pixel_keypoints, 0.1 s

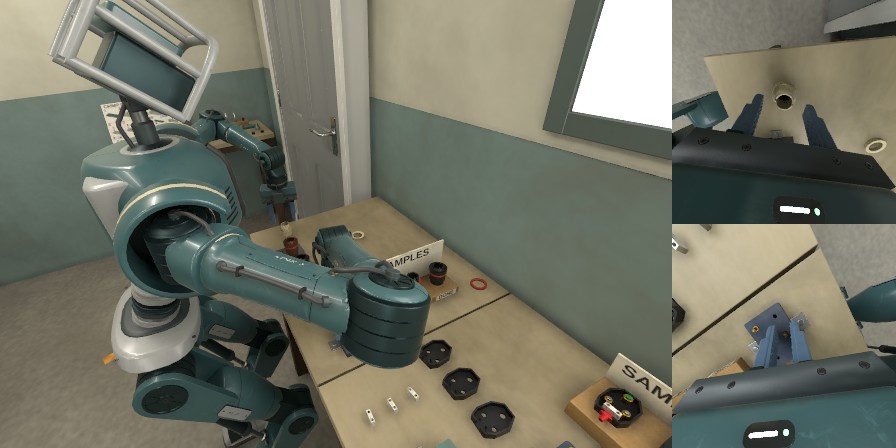R 17 234 696, 10 95 29, -99 12 -3, 18. L -175 -20 1078, 8 85 52, 99 -13 6, 56. Base. Camera 598, -8 -85 -53

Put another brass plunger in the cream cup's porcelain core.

R502585500512659500502660500 L441441500 B500500500
